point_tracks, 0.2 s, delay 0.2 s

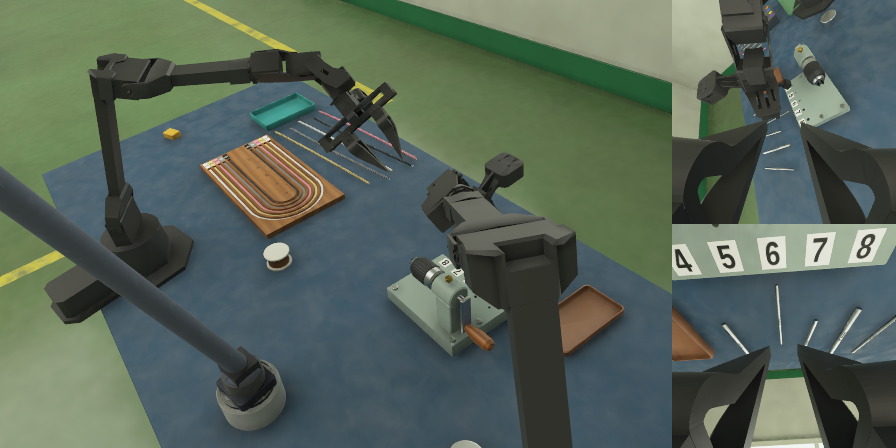R 274 34 987, 55 43 72, -54 -47 70, 24. L 92 -108 956, 63 77 0, -74 60 31, 30. Camera 1581, -16 -76 -62
0: (467.2, 212.1, 0.901)
1: (503.9, 249.3, 0.971)
2: (485.0, 236.4, 1.002)
10: (344.6, 103.0, 0.957)
11: (378.8, 168.1, 0.964)
12: (401.7, 148.9, 0.948)

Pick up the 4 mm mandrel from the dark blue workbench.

0: (470.2, 218.3, 0.909)
1: (506.7, 255.0, 0.979)
2: (488.1, 242.0, 1.010)
10: (344.5, 103.0, 0.957)
11: (378.7, 168.1, 0.964)
12: (401.6, 148.9, 0.948)
